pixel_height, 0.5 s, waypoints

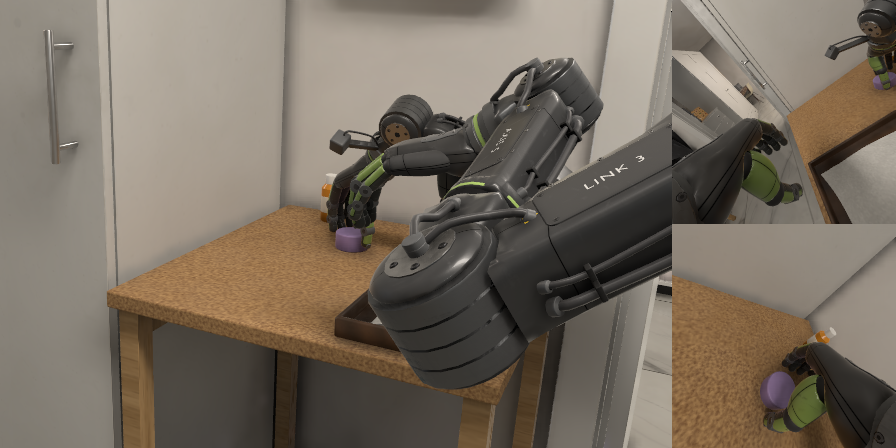R 43 361 1170, 0 100 1, -53 -1 85, 74, tips 15 3 124, 21 91 126, 4 91 125, -13 92 122, -28 93 108. L 82 238 796, -23 96 16, 87 28 -40, 60, tips 15 -9 125, 21 -85 126, 4 -84 125, -12 -84 122, -28 -87 109. Base. Camera 389, 1 29 96, 100 -5 0

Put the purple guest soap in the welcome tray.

R350230028500500501483t500509500i500493500m500491500r500491500l500487502 L399227150t500500500i500499500m500501500r500501500l500500500 B500500500
